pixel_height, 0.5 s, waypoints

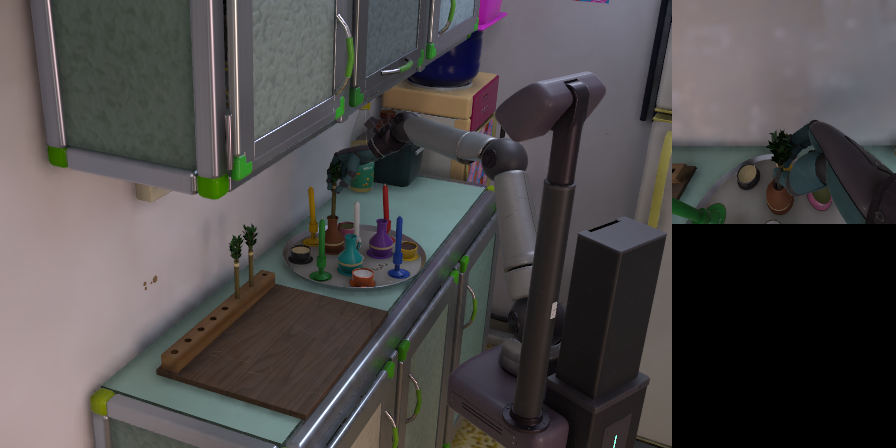R 20 795 1993, -40 83 -39, -73 -3 68, 5, tips 15 35 124, 24 54 125, 6 55 125, -9 41 61, -21 40 55. Base. Camera 976, 1 41 91, 100 -3 0

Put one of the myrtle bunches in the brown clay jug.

R333205127498500497495t500505499i499497499m500498499r500500500l500500500
